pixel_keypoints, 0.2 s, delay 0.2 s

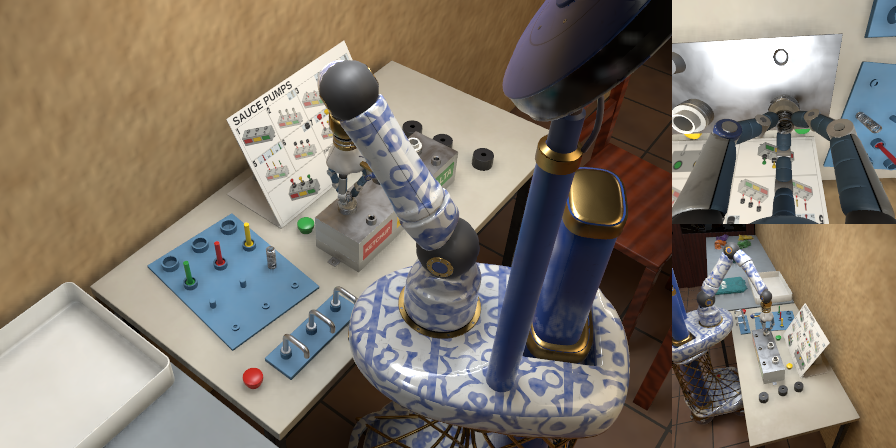R 25 -70 1742, 1 70 72, -95 22 -20, 16, tips 0 -16 147, 16 9 146, -13 7 147. Base. Camera 2153, -1 -69 -72

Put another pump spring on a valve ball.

R510393500518449500500455499t500499500i500501500m499500500 B500500500
